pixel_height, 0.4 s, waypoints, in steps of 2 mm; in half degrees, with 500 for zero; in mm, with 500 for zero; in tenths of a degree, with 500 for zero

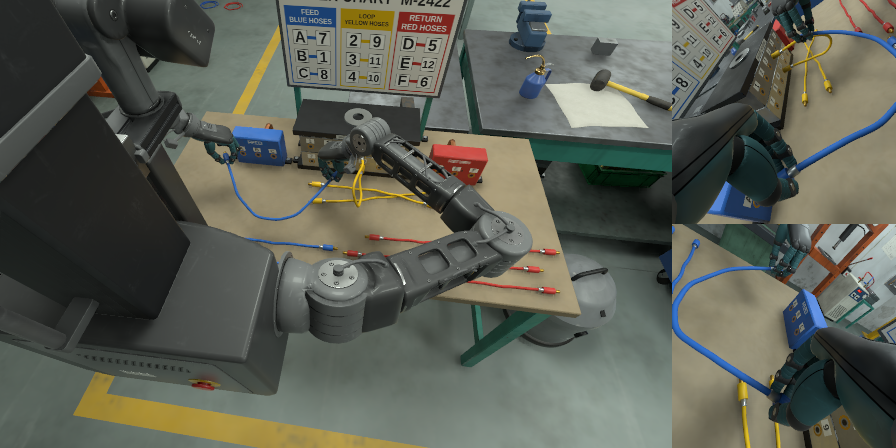R -14 688 661, 2 100 7, -82 -3 58, 11, tips 15 30 125, 24 55 125, 6 57 126, -10 43 56. L -333 689 730, 0 100 7, -95 2 -32, 11, tips 15 -31 124, 24 -56 125, 6 -59 125, -10 -43 55. Base. Camera 1652, 0 82 58, 100 0 0

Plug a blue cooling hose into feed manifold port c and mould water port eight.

R331175481499500499489t502518494i498493497m500492496r500499500 L226159481500500500489t502484495i499506497m500508497r500500500 B526500485
